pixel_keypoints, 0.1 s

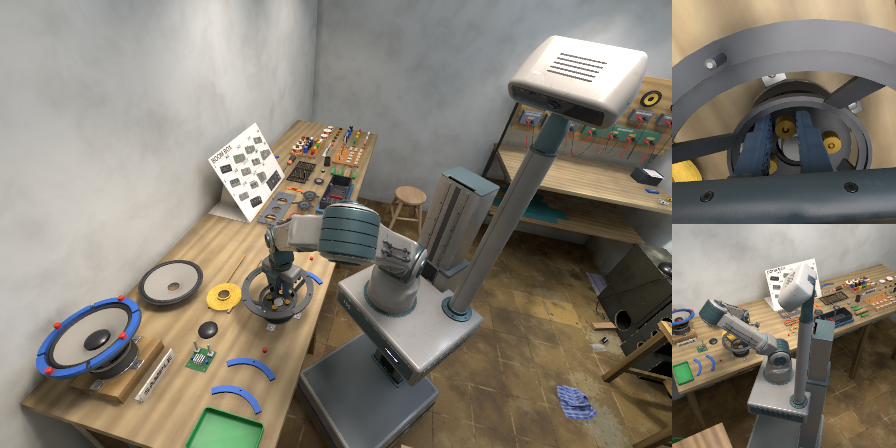R -170 210 981, -10 78 62, 86 38 -35, 20. Base. Camera 848, 10 -78 -62

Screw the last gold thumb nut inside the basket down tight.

R445558499439593499452603498 B500500500
